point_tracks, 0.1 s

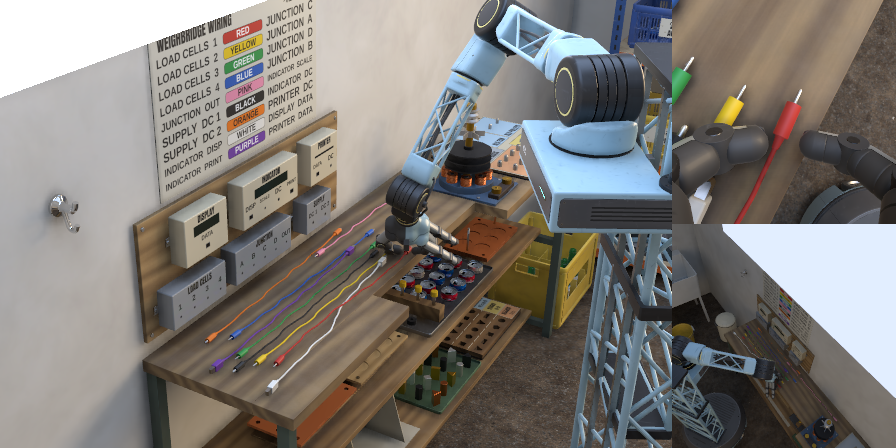R 188 73 2585, 6 51 86, 100 3 -9, 22, tips 0 -24 158, 30 122 159, 0 22 160, -30 125 157. Base. Camera 2041, 1 -89 -45
0: (406.3, 227.8, 2.482)
1: (398.1, 250.4, 2.587)
2: (414.0, 251.0, 2.583)
3: (0.000, -0.024, 0.158)
4: (0.030, 0.122, 0.159)
5: (0.000, 0.022, 0.160)
6: (-0.030, 0.125, 0.157)
base: (0.000, 0.000, 0.000)

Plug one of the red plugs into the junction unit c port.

0: (406.7, 226.6, 2.480)
1: (398.5, 249.3, 2.585)
2: (414.6, 249.9, 2.581)
4: (0.030, 0.125, 0.156)
